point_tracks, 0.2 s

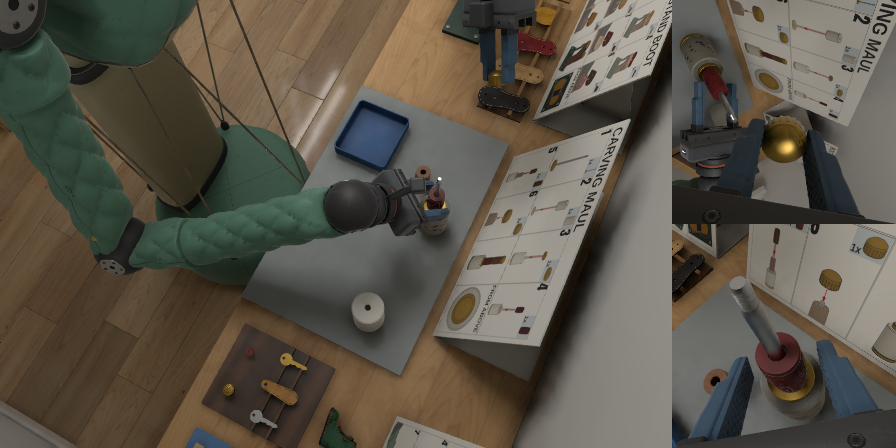R 180 -45 1159, 75 -8 66, 40 84 -36, 51. L 258 -238 998, 11 91 40, 51 29 -81, 31. Camera 1213, -8 -36 -93
0: (387.8, 202.3, 1.080)
1: (424.2, 182.8, 1.172)
2: (441.8, 214.6, 1.146)
10: (497.0, -7.1, 0.950)
11: (509.5, 74.4, 0.978)
12: (486.2, 71.3, 1.019)

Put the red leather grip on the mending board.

0: (389.3, 202.1, 1.083)
1: (425.6, 182.7, 1.174)
2: (443.2, 214.4, 1.149)
10: (496.9, -7.5, 0.950)
11: (502.2, 73.2, 0.990)
12: (493.1, 71.9, 1.006)
